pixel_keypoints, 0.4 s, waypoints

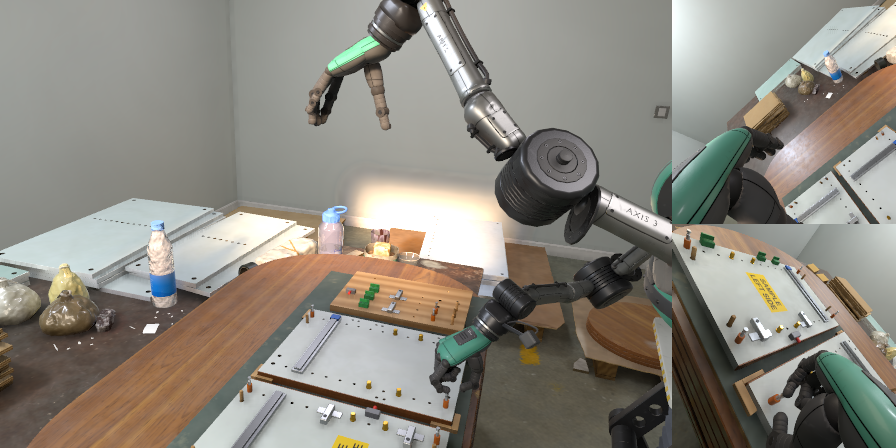R 233 334 1004, -4 94 33, -99 2 -17, 9, tips 18 29 106, 18 63 109, 6 43 74, -10 40 66, -21 39 60. L 27 -173 842, -2 94 33, 90 16 -41, 96, tips 15 12 123, 21 -106 124, 4 -106 125, -13 -107 122, -28 -104 102. Base. Camera 884, 2 -94 -33

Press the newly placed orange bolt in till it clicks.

R622661501623738502607740501t500501500i499505503m500500500r500499499l500500500 L516230500547348500483340500 B500500500
